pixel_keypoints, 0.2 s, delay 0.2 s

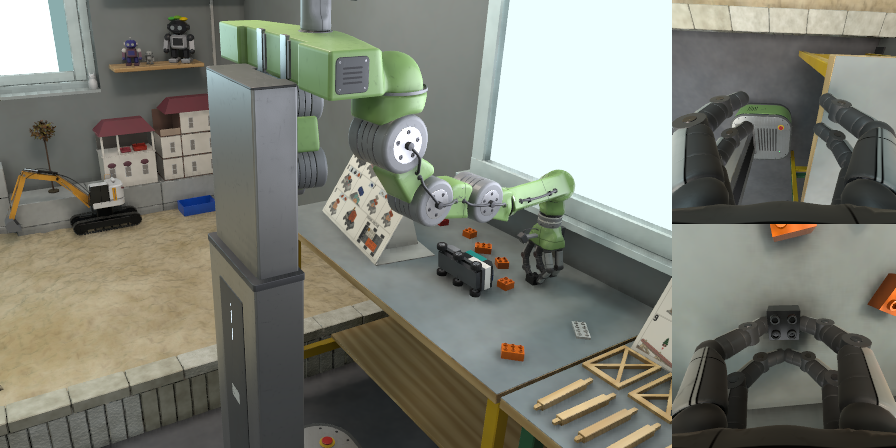R 549 137 1652, -2 92 40, -39 -38 84, 25, tips 19 -20 146, 18 21 146, -18 5 141, -18 -5 141. L -241 -66 1983, -2 92 40, 86 -19 47, 72, tips 18 44 147, 18 -44 146, -18 -43 147, -18 43 147. Base. Camera 798, 2 -92 -40

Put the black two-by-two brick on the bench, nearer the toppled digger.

R689487495688551501677546489t500527487i500462480m500480488r500520488 L424415500437465499413472501t500500500i500500500m500500500r500500500 B500500500
